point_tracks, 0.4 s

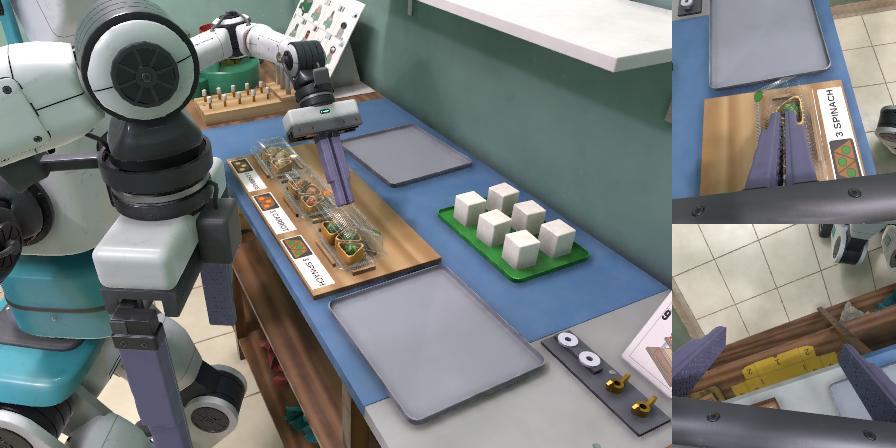R -112 121 465, 1 84 55, 9 -55 83, 128. L 14 -45 979, 27 96 -7, -91 23 -34, 4. Base. Camera 616, -1 -84 -55
0: (175.3, 251.4, 0.399)
1: (170.0, 446.8, 0.403)
2: (222.1, 308.3, 0.527)
10: (324.7, 132.0, 0.987)
11: (337.0, 198.7, 0.975)
12: (349.4, 195.7, 0.983)
base: (0.000, 0.000, 0.000)

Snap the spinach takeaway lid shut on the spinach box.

0: (175.3, 251.4, 0.399)
1: (170.0, 446.8, 0.404)
2: (222.0, 308.2, 0.527)
10: (317.1, 151.6, 0.991)
11: (328.7, 218.5, 0.978)
12: (342.7, 214.9, 0.987)
